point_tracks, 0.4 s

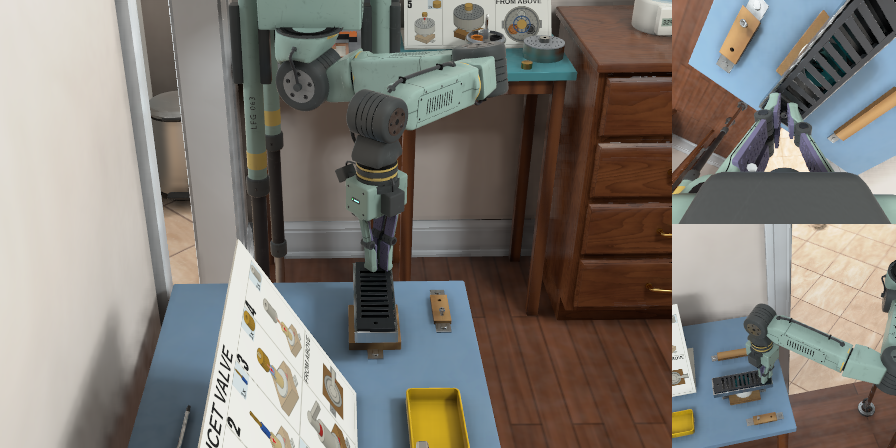R 64 55 1414, 1 86 50, -76 33 -55, 8. Base. Camera 1674, -1 -86 -51
0: (375.5, 191.1, 1.354)
1: (381.1, 254.2, 1.422)
2: (368.3, 260.4, 1.407)
base: (0.000, 0.000, 0.000)

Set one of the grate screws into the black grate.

0: (372.1, 191.9, 1.354)
1: (377.5, 258.7, 1.413)
2: (365.2, 257.5, 1.416)
